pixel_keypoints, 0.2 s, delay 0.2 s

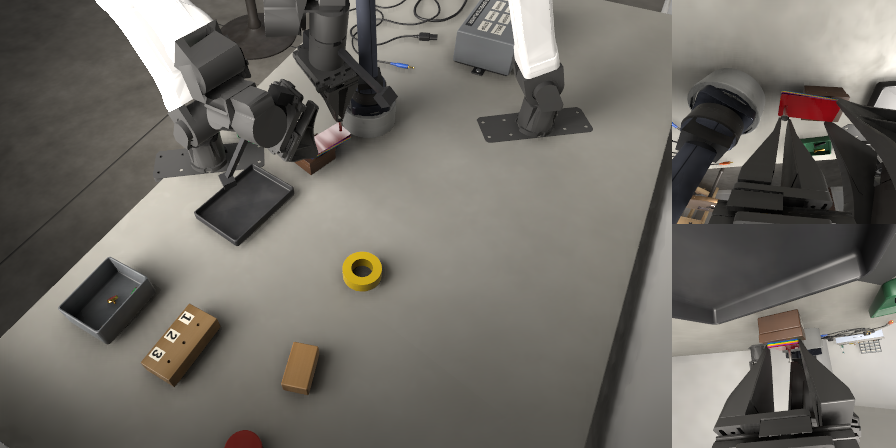R -52 -130 872, 68 -2 73, -58 -61 53, 38. L 4 -189 874, -6 47 88, -83 47 -30, 9. Camera 652, -5 -61 -79

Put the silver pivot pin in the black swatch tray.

R412375500477398502461373499 L508252494497335496508327494
